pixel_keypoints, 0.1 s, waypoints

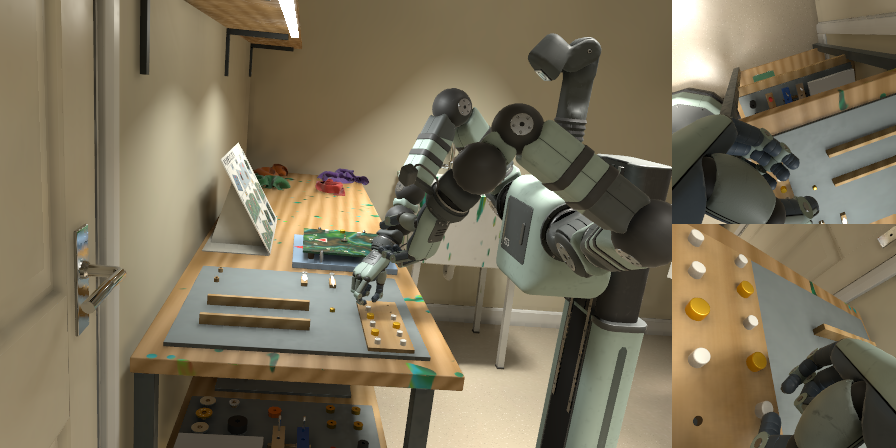R 71 176 1256, -10 97 24, -69 11 -72, 11, tips 14 23 91, 14 57 91, 6 36 62, -8 34 55. L 79 22 904, -62 -1 78, -6 -100 -6, 25, tips 12 -21 105, 18 -58 106, 4 -58 106, -10 -58 102. Base. Camera 500, 9 -97 -24

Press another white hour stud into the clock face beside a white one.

R536545501533620499526624503t500501500i500498500m500501499r500500500 L607522501548496501550542501t500500500i500500500m500500500r499500500 B500499500
